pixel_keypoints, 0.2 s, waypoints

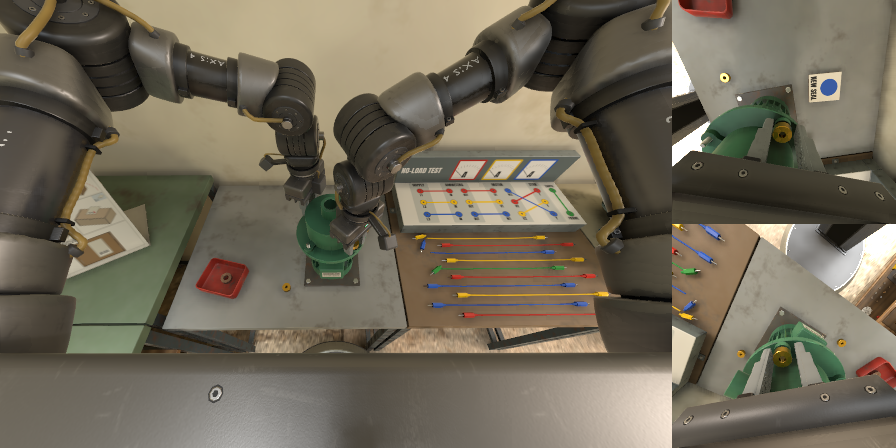R 43 47 522, 1 57 82, -70 59 -40, 31. L -69 -47 589, 0 57 82, 39 -76 53, 30. Base. Head 0 55. Camera 668, 0 -57 -82

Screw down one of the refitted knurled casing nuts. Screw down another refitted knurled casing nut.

R524481503524518502515538502 L468419497477461498469482498 B500500500 E501500
